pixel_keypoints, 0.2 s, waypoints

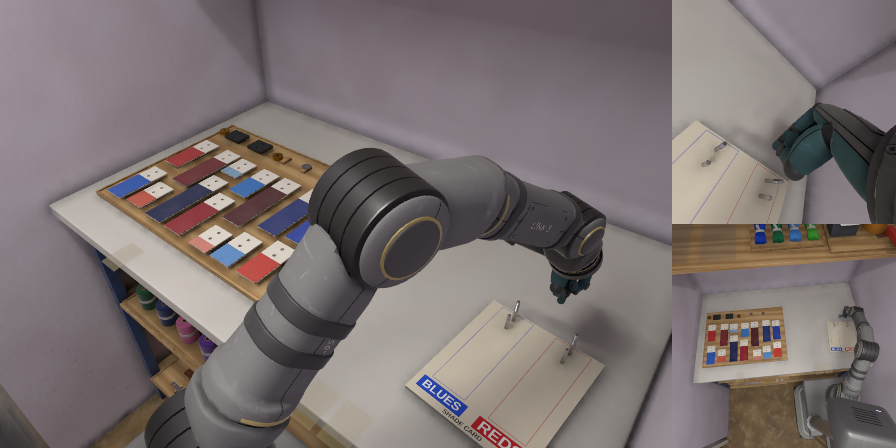R 346 114 756, -3 82 57, 80 -33 51, 0, tips 18 37 68, 15 39 104, 5 36 63. Base. Camera 651, -4 -79 -62

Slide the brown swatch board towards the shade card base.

R749515500721614500728606500t500501502i500502501m500500500 B500500500
